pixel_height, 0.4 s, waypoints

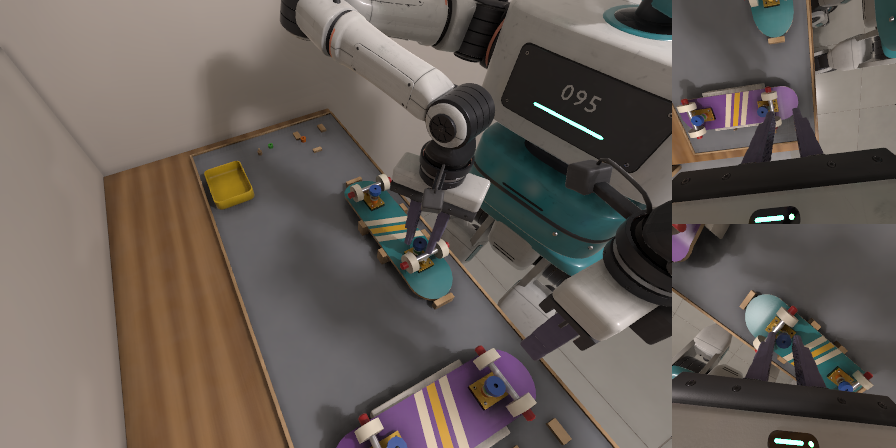R 141 495 342, 0 100 0, -86 0 52, 29. L 243 404 133, 0 100 0, 89 0 45, 30. Base. Camera 588, -2 79 61, 100 2 0

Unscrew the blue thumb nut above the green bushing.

R420238099500560500500 L546338183 B500500500
